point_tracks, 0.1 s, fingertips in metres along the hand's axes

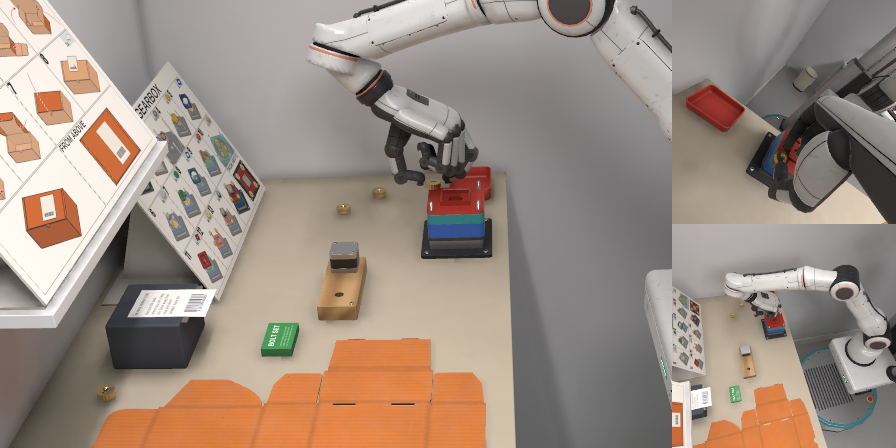R 165 -65 1882, 12 89 43, 99 -7 -12, 14, tips 24 42 155, 24 91 157, 9 63 99, -14 57 86, -31 57 77. Base. Camera 1677, -9 -89 -44
0: (427.6, 117.4, 1.830)
1: (423.4, 185.0, 1.884)
2: (443.6, 183.5, 1.880)
3 thumb: (0.024, 0.042, 0.155)
4 index: (0.024, 0.091, 0.157)
5 middle: (0.009, 0.063, 0.099)
6 ring: (-0.014, 0.057, 0.086)
7 little: (-0.031, 0.057, 0.077)
base: (0.000, 0.000, 0.000)

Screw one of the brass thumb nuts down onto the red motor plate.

0: (428.0, 117.3, 1.827)
1: (425.7, 186.0, 1.877)
2: (443.0, 180.3, 1.887)
5 middle: (0.008, 0.062, 0.104)
6 ring: (-0.014, 0.057, 0.092)
7 little: (-0.030, 0.057, 0.079)
